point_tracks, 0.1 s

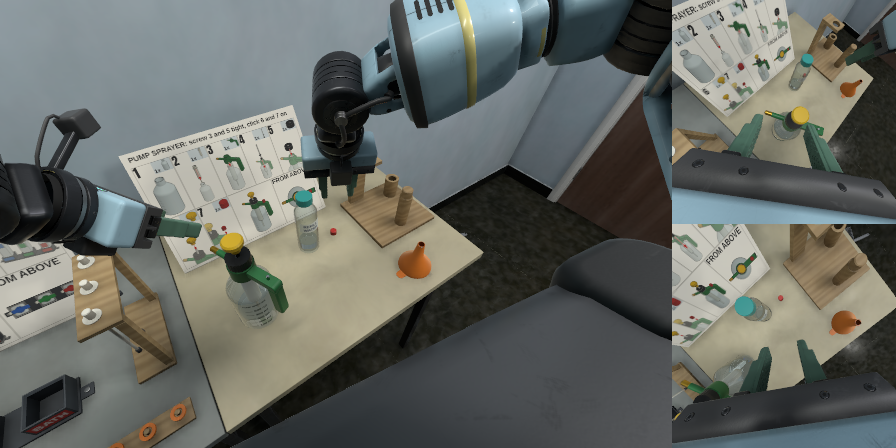R 2 -63 539, -1 45 89, 99 -9 6, 37. L -229 -2 409, 27 11 96, 91 29 -29, 58. Base. Head -24 47. Camera 1384, 0 -68 -74
0: (337.7, 143.7, 0.432)
1: (320.9, 190.0, 0.537)
2: (351.4, 187.5, 0.541)
10: (76.2, 207.9, 0.294)
11: (193.3, 229.7, 0.397)
12: (151.6, 213.9, 0.420)
base: (0.000, 0.000, 0.000)
head: (-0.422, 0.828)

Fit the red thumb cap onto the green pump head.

0: (347.3, 163.3, 0.489)
1: (326.4, 201.9, 0.592)
2: (352.2, 194.9, 0.604)
10: (20.3, 210.8, 0.284)
11: (155.2, 232.5, 0.388)
12: (114.6, 215.9, 0.410)
head: (-0.421, 0.829)
